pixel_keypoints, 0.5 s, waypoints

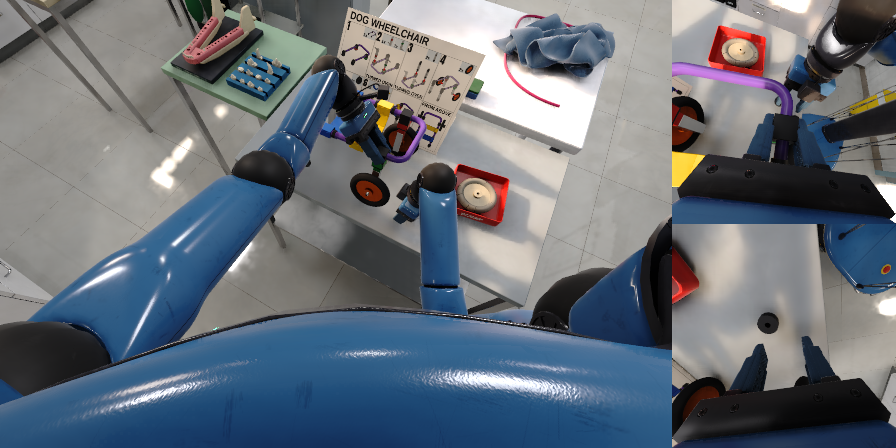R 191 -37 849, -8 24 97, -58 78 -24, 49. L 113 -174 761, 58 68 45, -48 73 -48, 30. Base. Camera 821, 0 -41 -91

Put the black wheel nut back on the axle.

R589444521577461517576493504 L518334498542399509546391489 B500500500
